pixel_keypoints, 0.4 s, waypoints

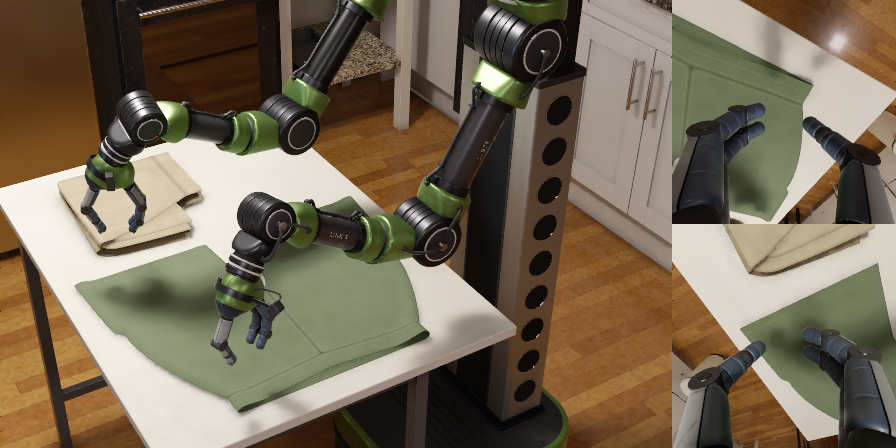R -420 -1 2076, 0 83 56, 98 -11 15, 41, tips 0 -30 146, 12 28 147, -12 28 147. L -155 207 1814, 1 83 56, -63 43 -64, 41, tips 0 30 146, 12 -29 147, -12 -29 147. Base. Camera 1287, 0 -83 -56

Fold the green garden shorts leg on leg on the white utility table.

R252504507245584506274579506t500499500i500500500m500500500 L403650520395746519417720517t500500500i500500500m500500500 B500500500
